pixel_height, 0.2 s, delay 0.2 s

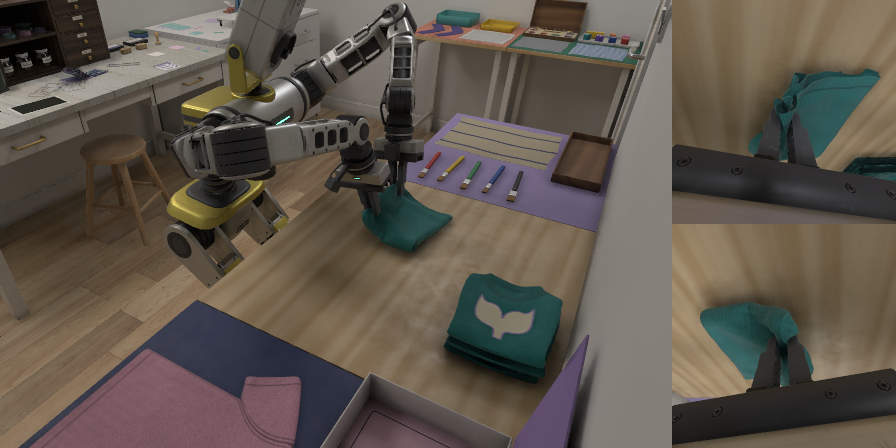R 87 588 937, 27 96 12, -84 17 52, 10. L 151 590 1027, 0 95 -30, 85 -16 -51, 10. Base. Camera 660, 0 56 83, 100 -1 0

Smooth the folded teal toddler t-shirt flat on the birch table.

R365217042500500500498 L388197041500500500497 B500500500
